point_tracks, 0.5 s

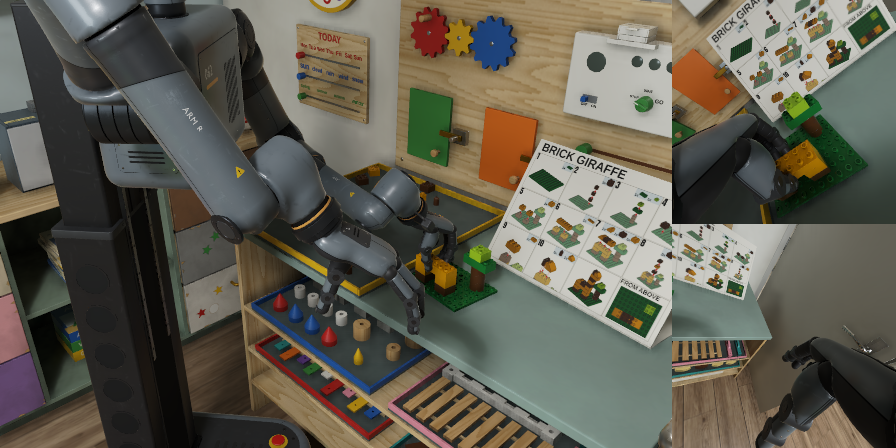R 42 110 817, 1 88 47, 99 4 -11, 96, tips 17 -13 122, 29 106 123, 6 107 125, -18 107 121. L 219 82 1344, 4 89 46, -81 30 -51, 25, tips 16 -24 123, 25 -65 125, 6 -66 124, -14 -43 57. Base. Camera 1464, -1 -89 -47
0: (367.9, 226.0, 0.761)
1: (323.0, 304.1, 0.824)
2: (411.2, 309.3, 0.811)
3: (0.017, -0.013, 0.122)
4: (0.029, 0.106, 0.123)
5: (0.006, 0.107, 0.125)
6: (-0.018, 0.107, 0.121)
10: (438.4, 211.0, 1.289)
11: (428.5, 264.2, 1.333)
12: (443.7, 257.4, 1.356)
13: (0.016, -0.024, 0.123)
14: (0.025, -0.065, 0.125)
15: (0.006, -0.066, 0.124)
16: (-0.014, -0.043, 0.057)
base: (0.000, 0.000, 0.000)

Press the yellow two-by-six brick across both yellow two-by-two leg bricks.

0: (368.2, 226.1, 0.761)
1: (323.3, 304.2, 0.824)
2: (411.5, 309.4, 0.811)
10: (438.8, 210.5, 1.289)
11: (426.7, 264.6, 1.330)
12: (445.7, 256.1, 1.358)
13: (0.016, -0.017, 0.124)
14: (0.026, -0.073, 0.125)
15: (0.006, -0.074, 0.124)
16: (-0.014, -0.042, 0.058)
